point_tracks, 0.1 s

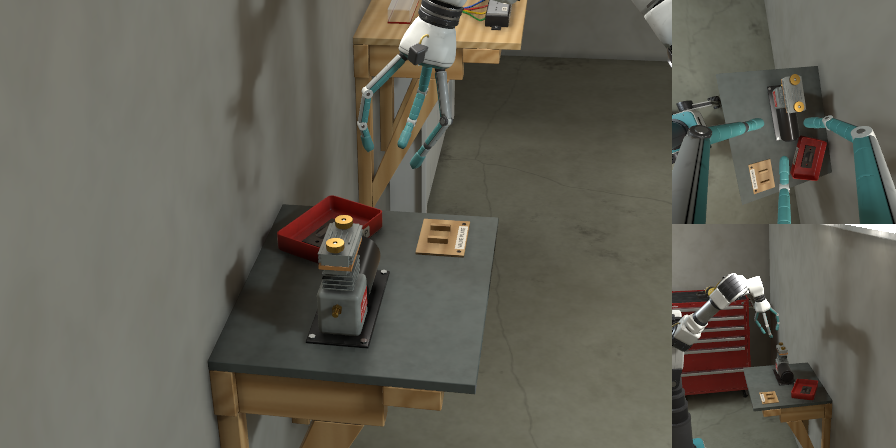R 91 -113 1687, -27 87 42, -64 -48 60, 70, tips 0 -41 199, 36 20 199, -35 21 199. Base. Camera 1832, -4 -87 -50
0: (419.0, 73.9, 1.637)
1: (415.5, 161.0, 1.660)
2: (375.6, 134.7, 1.713)
3: (0.000, -0.041, 0.199)
4: (0.036, 0.020, 0.199)
5: (-0.035, 0.021, 0.199)
base: (0.000, 0.000, 0.000)

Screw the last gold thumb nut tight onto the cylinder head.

0: (422.2, 71.8, 1.638)
1: (419.3, 158.9, 1.660)
2: (378.4, 133.0, 1.714)
5: (-0.035, 0.020, 0.199)
